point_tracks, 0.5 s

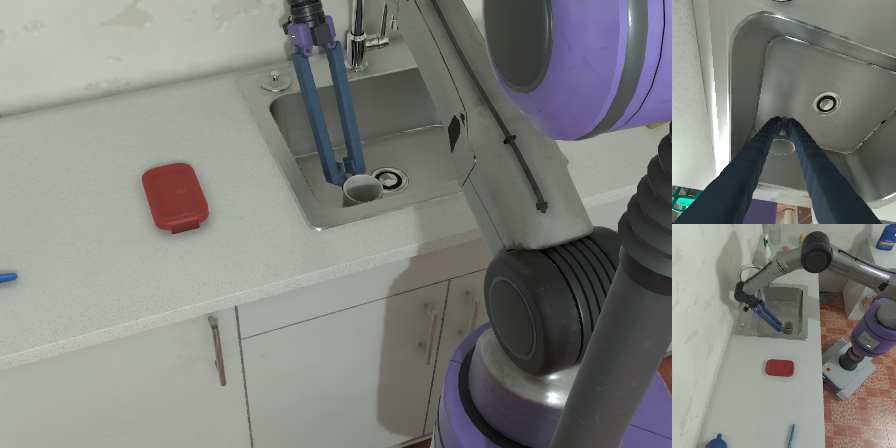R 18 -109 1633, 23 91 34, 86 -35 36, 13. Camera 1172, 1 -71 -70
0: (330.4, 113.1, 1.592)
1: (336.8, 172.2, 1.627)
2: (350.9, 166.9, 1.639)

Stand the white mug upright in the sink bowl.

0: (330.0, 122.7, 1.609)
1: (339.2, 179.9, 1.646)
2: (347.7, 176.7, 1.654)
